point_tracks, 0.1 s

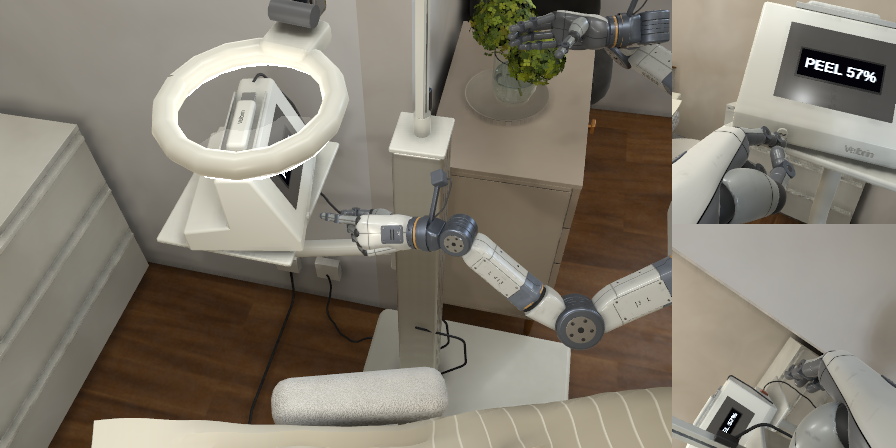R 380 -345 1290, -83 48 -30, -55 -54 64, 96, tips 15 -12 123, 21 106 124, 4 106 125, -13 107 122, -28 104 102. L 35 -11 1328, -44 -16 88, 89 -15 42, 0, tips 33 -78 94, 29 -110 122, 6 -40 64, -10 -37 59, -22 -37 54. Camera 2005, -9 -63 -77
0: (581.4, 15.9, 1.326)
1: (559.1, 52.1, 1.252)
2: (514.0, 29.6, 1.327)
3: (0.015, -0.012, 0.123)
4: (0.021, 0.106, 0.124)
5: (0.004, 0.106, 0.125)
6: (-0.013, 0.107, 0.122)
7: (-0.028, 0.104, 0.102)
10: (384.4, 227.5, 1.222)
11: (357.7, 216.7, 1.332)
12: (348.6, 218.2, 1.323)
13: (0.033, -0.078, 0.094)
14: (0.029, -0.110, 0.122)
15: (0.006, -0.040, 0.064)
16: (-0.010, -0.037, 0.059)
17: (-0.022, -0.037, 0.054)

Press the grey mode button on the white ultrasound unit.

0: (581.4, 16.0, 1.326)
1: (559.1, 52.1, 1.252)
2: (514.0, 29.6, 1.327)
10: (382.3, 227.3, 1.222)
11: (355.8, 216.5, 1.333)
12: (346.7, 217.9, 1.324)
13: (0.032, -0.078, 0.094)
14: (0.029, -0.110, 0.121)
16: (-0.010, -0.038, 0.059)
